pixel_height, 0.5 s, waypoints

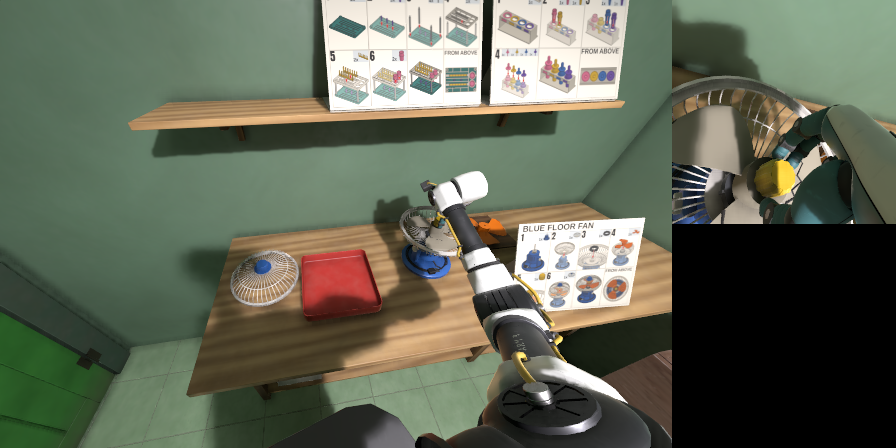R 367 493 618, 0 100 0, 35 0 94, 36, tips 15 21 124, 24 72 125, 6 72 125, -10 41 60, -22 39 55. Base. Camera 704, 0 63 77, 100 0 0

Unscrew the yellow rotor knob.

R439220210499611500501t500500500i500500500m500500500r500500503l500500503 B500500500
